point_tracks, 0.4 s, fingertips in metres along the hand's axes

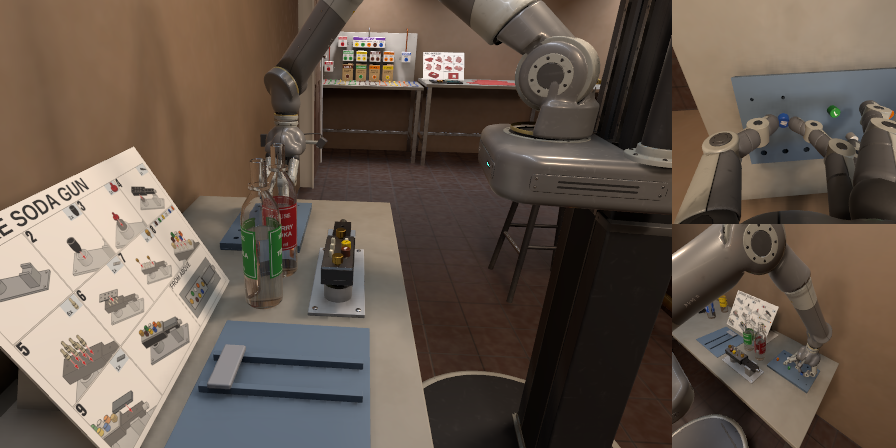R -129 -79 1174, -3 94 34, -14 33 -93, 12, tips 0 -19 176, 30 105 172, 0 16 178, -30 104 172. Base. Camera 451, 2 -92 -39
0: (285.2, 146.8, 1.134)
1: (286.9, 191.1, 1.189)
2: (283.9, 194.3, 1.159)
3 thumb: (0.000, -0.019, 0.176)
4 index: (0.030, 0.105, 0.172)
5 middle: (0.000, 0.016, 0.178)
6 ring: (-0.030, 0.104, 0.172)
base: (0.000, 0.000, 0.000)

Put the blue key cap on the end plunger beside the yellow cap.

0: (294.2, 142.5, 1.077)
1: (296.1, 190.0, 1.126)
2: (290.6, 191.5, 1.111)
3 thumb: (0.000, -0.012, 0.173)
4 index: (0.030, 0.102, 0.173)
5 middle: (0.000, 0.005, 0.174)
6 ring: (-0.030, 0.095, 0.176)
base: (0.000, 0.000, 0.001)
